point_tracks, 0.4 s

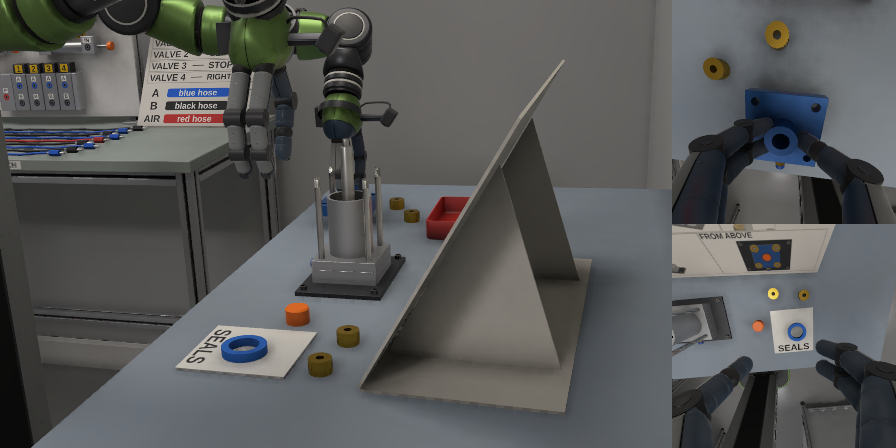R -68 -72 874, 4 96 26, -28 26 -92, 64, tips 0 -41 145, 12 40 147, -12 40 147. L 18 -56 1355, 8 94 34, -28 35 -89, 21, tips 0 19 144, 12 -19 146, -12 -19 146. Base. Camera 387, -5 -96 -28
0: (260.9, 32.4, 0.843)
1: (282.5, 145.3, 0.913)
2: (253.9, 160.7, 0.835)
3: (0.000, -0.041, 0.145)
4: (0.012, 0.040, 0.147)
5: (-0.012, 0.040, 0.147)
10: (341.1, 113.3, 1.313)
11: (343.2, 191.8, 1.336)
12: (350.1, 183.6, 1.373)
13: (0.000, 0.019, 0.144)
14: (0.012, -0.019, 0.146)
15: (-0.012, -0.019, 0.146)
base: (0.000, 0.000, 0.000)

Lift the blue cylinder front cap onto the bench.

0: (281.0, 25.6, 0.883)
1: (300.2, 134.1, 0.954)
2: (274.4, 148.0, 0.876)
4: (0.012, 0.040, 0.146)
10: (342.2, 123.7, 1.314)
11: (345.4, 200.1, 1.346)
12: (349.6, 194.5, 1.369)
13: (0.000, -0.010, 0.129)
14: (0.012, 0.006, 0.134)
15: (-0.012, 0.007, 0.134)
